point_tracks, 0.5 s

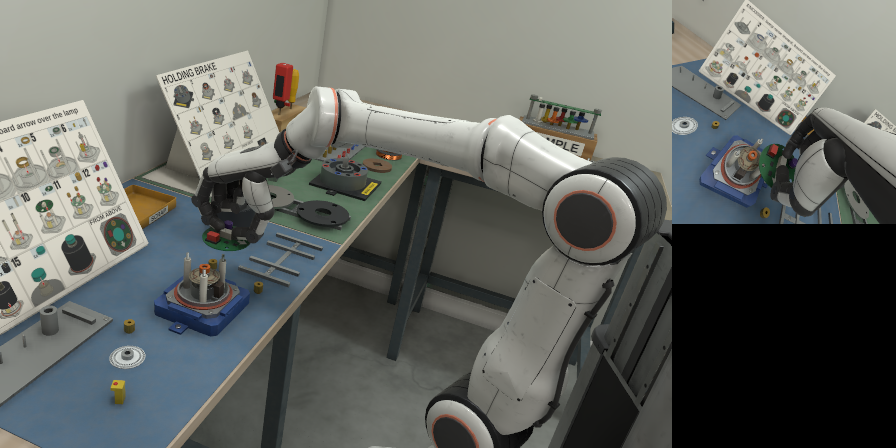R -186 20 1030, -21 85 48, -89 -37 27, 5, tips 24 47 154, 25 85 156, 9 64 89, -14 60 80, -31 59 73. Base. Camera 1489, 14 -88 -45
0: (236.2, 172.2, 0.973)
1: (233.4, 237.0, 1.027)
2: (221.0, 231.6, 1.033)
3: (0.024, 0.047, 0.154)
4: (0.025, 0.085, 0.156)
5: (0.009, 0.064, 0.089)
6: (-0.014, 0.060, 0.080)
7: (-0.031, 0.059, 0.073)
base: (0.000, 0.000, 0.000)

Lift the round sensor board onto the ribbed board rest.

0: (273.2, 196.6, 1.085)
1: (268.0, 253.5, 1.139)
2: (259.1, 249.5, 1.145)
3: (0.028, 0.071, 0.142)
4: (0.030, 0.063, 0.143)
7: (-0.030, 0.059, 0.073)
